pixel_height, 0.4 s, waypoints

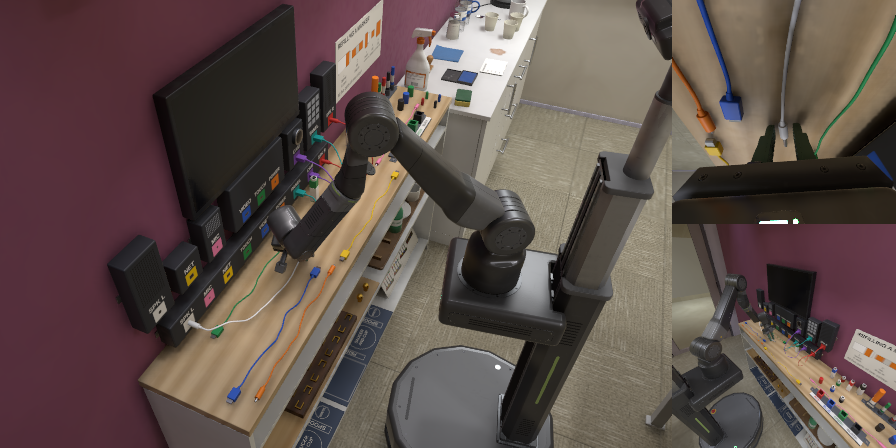R -101 1096 1078, 9 91 41, -98 0 22, 24. Base. Camera 1113, 0 67 74, 100 0 0

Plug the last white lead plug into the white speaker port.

R299255017500500500481
